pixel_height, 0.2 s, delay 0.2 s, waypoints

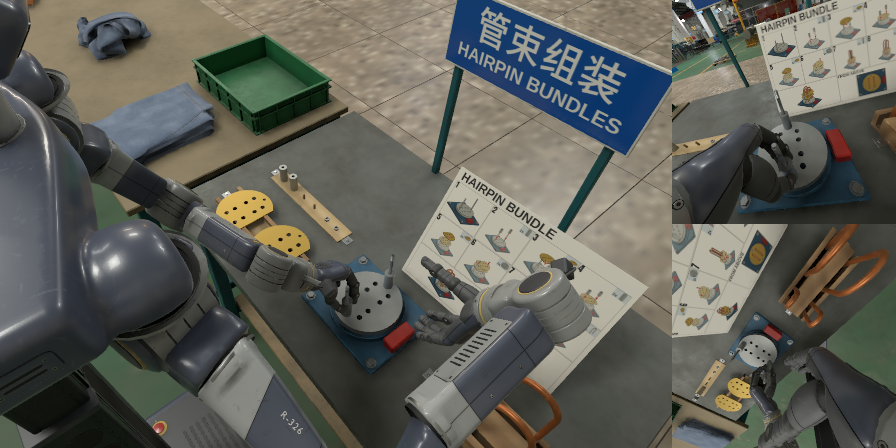R 158 635 404, -61 31 73, 14 95 -28, 96, tips 15 -12 123, 21 106 124, 4 106 125, -13 107 122, -28 104 102. L 26 841 506, 30 93 -20, -59 2 -81, 15, tips 15 -32 124, 24 -62 125, 6 -63 126, -11 -43 56, -22 -42 51. Base. Camera 942, 0 76 66, 100 -1 0

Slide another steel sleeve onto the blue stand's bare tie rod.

R428290308 L345306085499500498486t502486496i498507497m499506497r500500500l501501500 B500500500
